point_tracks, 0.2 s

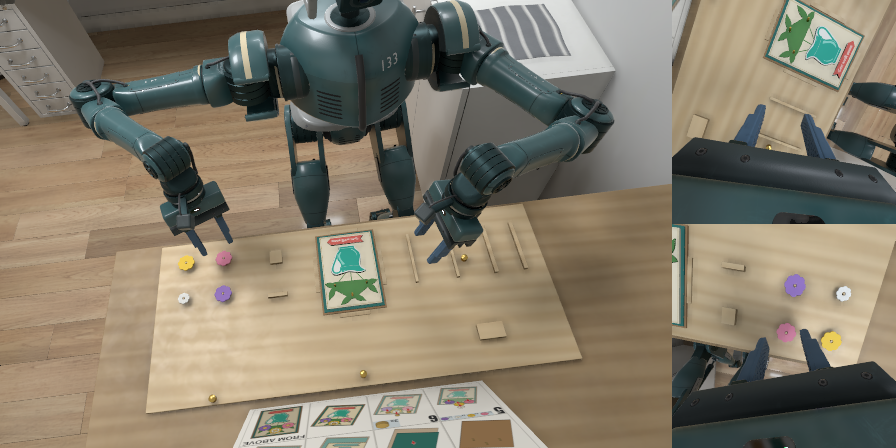R -243 38 893, 21 71 68, -87 44 -20, 44. L 171 37 824, -26 57 78, -29 -82 50, 51. Base. Camera 851, -5 -50 -86
0: (188.4, 197.2, 0.812)
1: (228.8, 234.5, 0.899)
2: (199.1, 249.0, 0.886)
10: (457.9, 203.7, 0.730)
11: (419.6, 227.1, 0.841)
12: (434.6, 259.2, 0.806)
base: (0.000, 0.000, 0.000)

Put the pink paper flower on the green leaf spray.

0: (190.0, 199.3, 0.822)
1: (229.8, 236.0, 0.910)
2: (200.5, 250.3, 0.897)
10: (485.3, 190.6, 0.740)
11: (443.8, 217.2, 0.849)
12: (462.7, 247.4, 0.815)
